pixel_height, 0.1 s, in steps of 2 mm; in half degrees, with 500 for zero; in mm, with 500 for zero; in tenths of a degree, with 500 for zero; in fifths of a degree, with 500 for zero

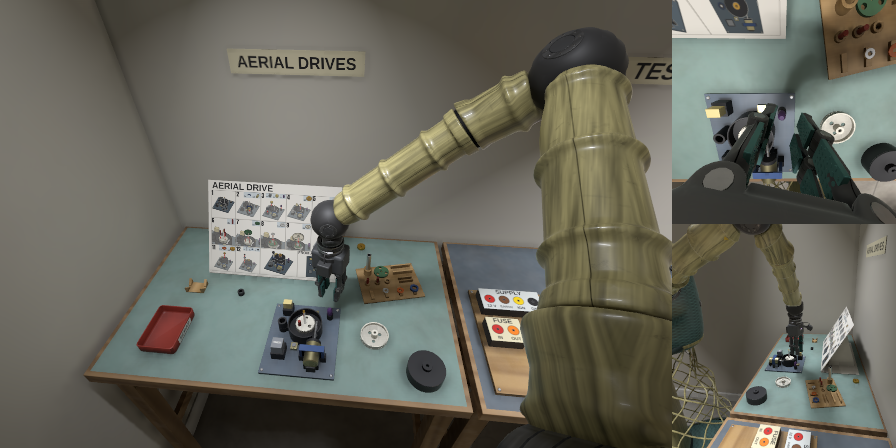R -13 686 567, 0 100 -1, 92 0 -38, 29. Base. Head -28 39. Camera 1633, 0 64 77, 100 0 0

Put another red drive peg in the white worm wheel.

R348282465500480500500 B500500500
